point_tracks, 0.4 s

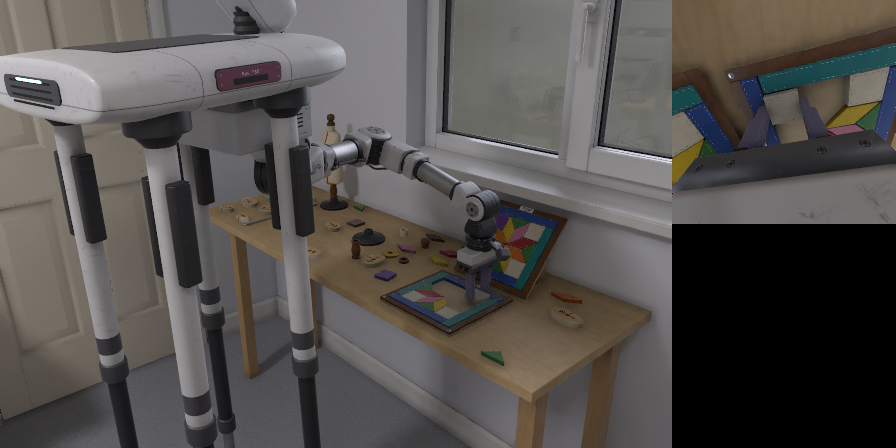R 349 166 1486, 4 93 36, -78 25 -57, 44. Base. Camera 741, -4 -93 -36
0: (478.8, 245.7, 1.443)
1: (484.7, 286.3, 1.504)
2: (468.0, 294.5, 1.468)
base: (0.000, 0.000, 0.000)

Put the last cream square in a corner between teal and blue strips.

0: (479.7, 247.6, 1.444)
1: (487.5, 287.2, 1.510)
2: (466.7, 297.2, 1.466)
